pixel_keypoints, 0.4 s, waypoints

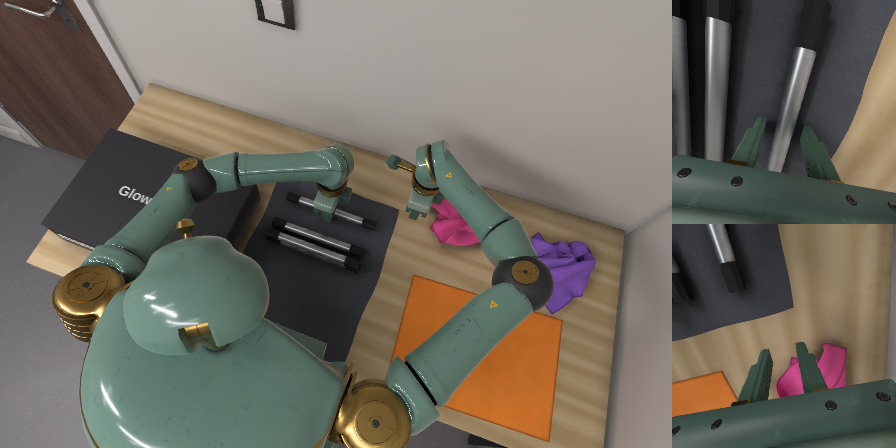R 191 -37 1072, -2 41 91, 35 -85 39, 30. L -12 -37 1132, -2 42 91, 36 -84 40, 42. Base. Camera 1838, 2 -41 -91

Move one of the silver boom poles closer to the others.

R589439500575488500581463500 L495443503498466500491489505
